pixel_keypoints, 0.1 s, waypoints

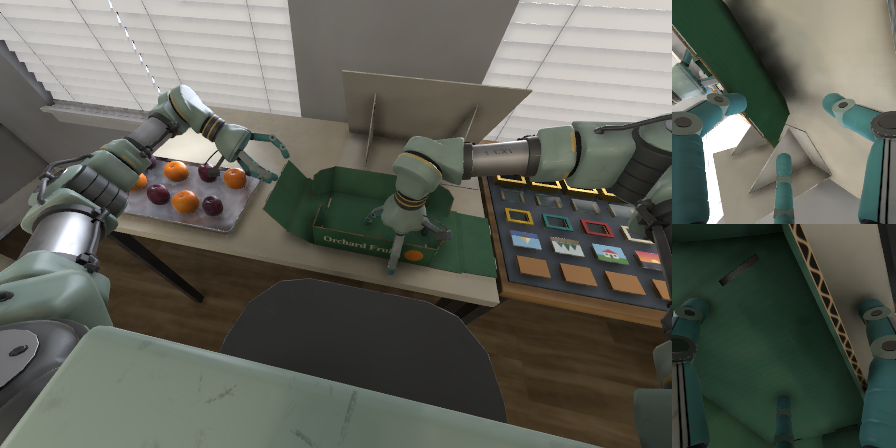R 142 38 606, 0 58 82, -96 23 -16, 142, tips 0 -82 146, 71 40 147, -71 41 147. L -161 -142 651, 78 51 38, -59 37 72, 81, tips 0 49 146, 42 -24 147, -42 -24 146. Base. Head 12 54. Camera 525, 0 -59 -81

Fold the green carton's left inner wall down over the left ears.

R566484534583518526527539527t500515504i487497504m512490504 L411387546442442538459410535t500501500i502499500m498499500 B500500500 E496499
